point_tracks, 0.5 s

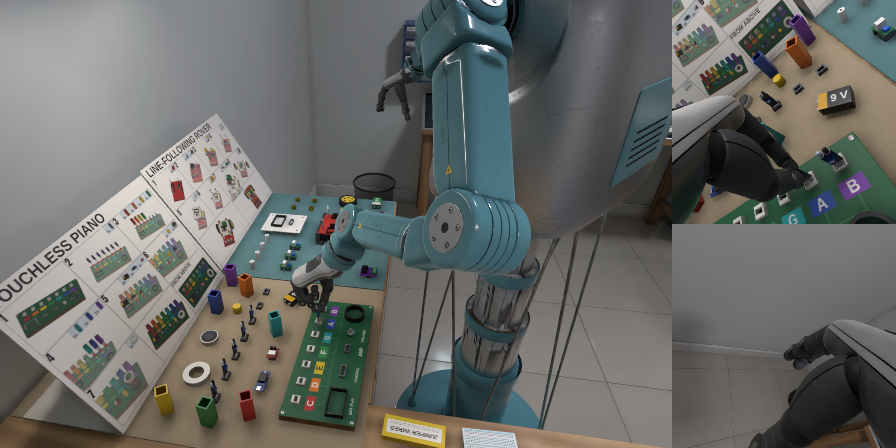R 175 -341 1323, 2 85 53, -62 -40 67, 96, tips 15 -12 123, 21 106 124, 4 106 125. L -38 169 885, 12 84 52, 99 -7 -12, 0, tips 15 -40 124, 16 -53 125, 7 -45 63. Base. Camera 668, -2 -85 -53
0: (394.3, 70.5, 1.260)
1: (406.2, 115.8, 1.284)
2: (379.1, 107.0, 1.362)
3: (0.015, -0.012, 0.123)
4: (0.021, 0.106, 0.124)
5: (0.004, 0.106, 0.125)
10: (307.4, 258.6, 0.822)
11: (321.4, 305.6, 0.884)
12: (311.7, 306.0, 0.886)
13: (0.015, -0.040, 0.124)
14: (0.016, -0.053, 0.125)
15: (0.007, -0.045, 0.063)
base: (0.000, 0.000, 0.000)

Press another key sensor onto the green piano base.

0: (394.1, 70.5, 1.259)
1: (406.0, 115.8, 1.284)
2: (378.9, 107.0, 1.362)
10: (308.4, 264.4, 0.827)
11: (322.4, 310.7, 0.889)
12: (312.8, 311.2, 0.891)
13: (0.018, -0.051, 0.121)
14: (0.018, -0.042, 0.121)
